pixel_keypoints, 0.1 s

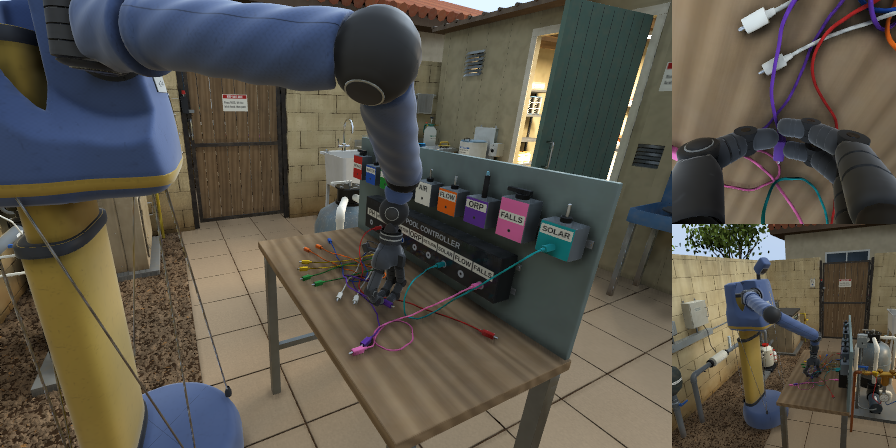R 133 218 954, -7 96 28, 68 -16 71, 1, tips 0 -18 159, 15 2 159, -15 9 161. Base. Camera 550, 2 -94 -33

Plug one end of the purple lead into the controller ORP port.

R542532516537591517539589512t500513493i500492495m500485493 B500500500
